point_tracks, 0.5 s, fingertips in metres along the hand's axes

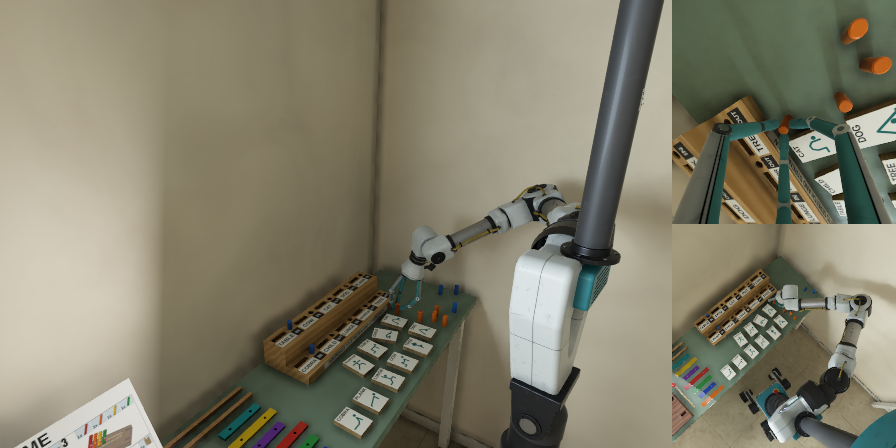R 226 294 1514, -25 83 49, -10 49 -87, 17, tips 0 -15 199, 13 8 199, -12 7 200. Base. Camera 847, 0 -94 -35
0: (408.0, 278.2, 1.455)
1: (396.8, 300.2, 1.530)
2: (397.1, 306.8, 1.498)
3 thumb: (0.000, -0.015, 0.199)
4 index: (0.013, 0.008, 0.199)
5 middle: (-0.012, 0.007, 0.200)
base: (0.000, 0.000, 0.000)

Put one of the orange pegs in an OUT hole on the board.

0: (408.0, 278.5, 1.456)
1: (396.9, 301.9, 1.524)
2: (397.0, 305.5, 1.506)
3 thumb: (0.000, -0.005, 0.196)
4 index: (0.000, 0.000, 0.195)
5 middle: (0.001, -0.001, 0.195)
